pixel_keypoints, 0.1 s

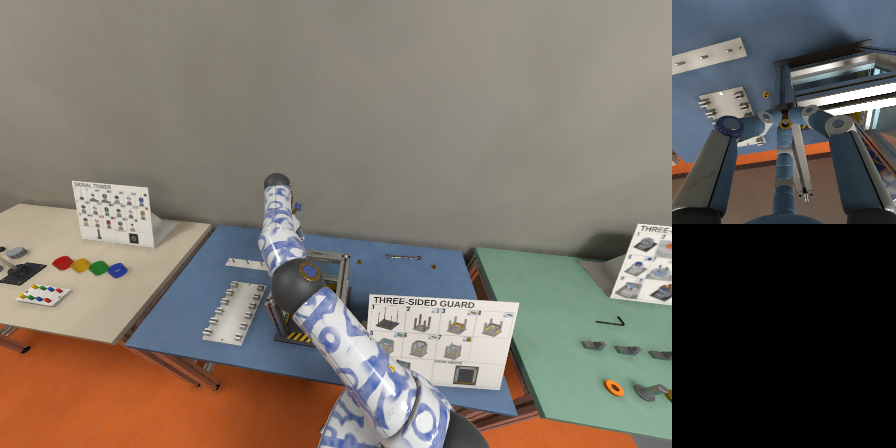R -164 81 797, 0 74 67, 63 52 -58, 10, tips 0 -11 146, 12 7 146, -11 7 146. Base. Camera 854, 0 -74 -67

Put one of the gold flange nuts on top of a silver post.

R448496503451528508455538497t500498500i502501500m498501500 B500500500
